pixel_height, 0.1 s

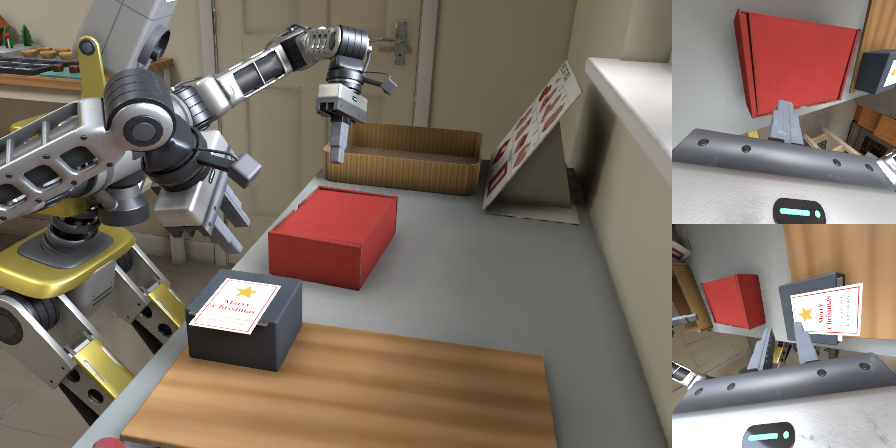R -116 306 666, 32 82 48, -14 54 -83, 28. L 9 332 1061, -8 90 -43, -49 -41 -77, 0. Base. Camera 480, 1 40 92, 100 -2 0

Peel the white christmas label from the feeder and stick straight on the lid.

R216257164506502500500 L351159144494509506500 B500500500
